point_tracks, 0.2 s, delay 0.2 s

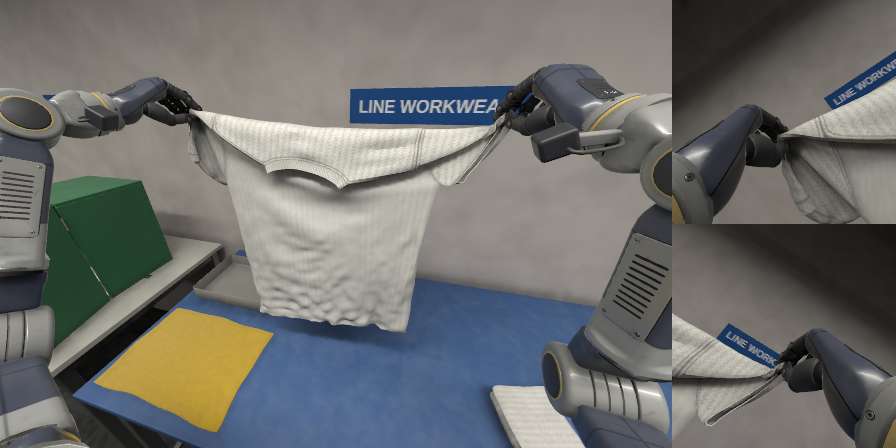R 272 -164 362, -2 -4 100, -1 -100 -4, 0, tips 11 52 119, 21 58 126, 3 61 126, -12 53 122, -28 54 109. L -311 -229 493, 38 9 92, -22 98 0, 0, tips 17 -53 119, 23 -62 127, 4 -56 125, -13 -50 122, -27 -53 109. Base. Head 14 27. Camera 751, 0 -89 -46
0: (588.7, 76.0, 0.242)
1: (503.2, 127.9, 0.362)
2: (503.5, 115.3, 0.362)
3: (0.011, 0.052, 0.119)
4: (0.021, 0.058, 0.126)
5: (0.003, 0.061, 0.126)
6: (-0.012, 0.053, 0.122)
7: (-0.028, 0.054, 0.109)
10: (126.3, 82.6, 0.383)
11: (192.9, 123.3, 0.493)
12: (194.9, 114.4, 0.493)
13: (0.017, -0.053, 0.119)
14: (0.023, -0.062, 0.127)
15: (0.004, -0.056, 0.125)
16: (-0.013, -0.050, 0.122)
17: (-0.027, -0.053, 0.109)
base: (0.000, 0.000, 0.000)
head: (0.245, 0.471)

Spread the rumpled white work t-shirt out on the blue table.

0: (589.9, 75.3, 0.241)
1: (503.9, 127.5, 0.362)
2: (504.2, 114.9, 0.361)
3: (0.021, 0.079, 0.101)
4: (0.020, 0.033, 0.114)
5: (0.005, 0.048, 0.120)
6: (-0.012, 0.053, 0.121)
10: (125.9, 82.0, 0.382)
11: (192.8, 122.9, 0.492)
12: (194.8, 114.0, 0.492)
13: (0.021, -0.079, 0.101)
14: (0.019, -0.032, 0.113)
15: (0.005, -0.045, 0.119)
